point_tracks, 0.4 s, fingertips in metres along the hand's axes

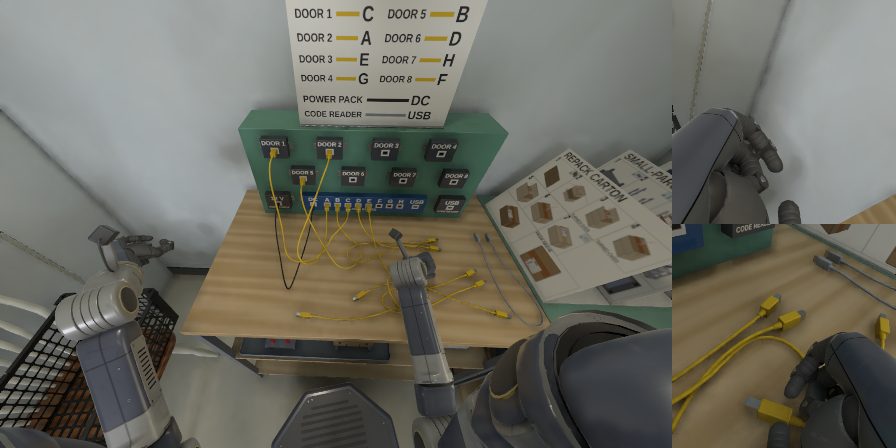R 239 134 735, -14 31 94, 94 -27 22, 11, tips 17 28 106, 17 65 107, 6 43 74, -10 40 66, -22 39 59. L -424 37 541, 17 -27 95, 97 18 -13, 15, tips 17 -26 107, 17 -68 108, 7 -44 74, -10 -40 66, -21 -39 59. Base. Head -9 48. Camera 648, 0 -67 -74
0: (426.8, 257.8, 0.622)
1: (403.6, 265.2, 0.732)
2: (411.8, 262.2, 0.739)
3 thumb: (0.017, 0.028, 0.106)
4 index: (0.017, 0.065, 0.107)
5 middle: (0.006, 0.043, 0.074)
6 ring: (-0.010, 0.040, 0.066)
7 little: (-0.022, 0.039, 0.059)
10: (101.9, 259.2, 0.427)
11: (165.8, 239.7, 0.539)
12: (153.3, 237.0, 0.543)
13 thumb: (0.017, -0.026, 0.107)
14 index: (0.017, -0.068, 0.108)
15 middle: (0.007, -0.044, 0.074)
16 ring: (-0.010, -0.040, 0.066)
17 little: (-0.021, -0.039, 0.059)
base: (0.000, 0.000, 0.000)
head: (-0.164, 0.834)

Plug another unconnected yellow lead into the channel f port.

0: (425.5, 260.2, 0.630)
1: (403.7, 266.8, 0.741)
2: (410.0, 264.5, 0.746)
3 thumb: (0.017, 0.033, 0.106)
4 index: (0.017, 0.061, 0.108)
5 middle: (0.006, 0.044, 0.073)
6 ring: (-0.010, 0.041, 0.065)
7 little: (-0.021, 0.039, 0.059)
10: (101.9, 259.2, 0.427)
11: (165.9, 239.7, 0.539)
12: (153.2, 236.9, 0.543)
13 thumb: (0.017, -0.026, 0.106)
16 ring: (-0.010, -0.040, 0.065)
head: (-0.167, 0.834)
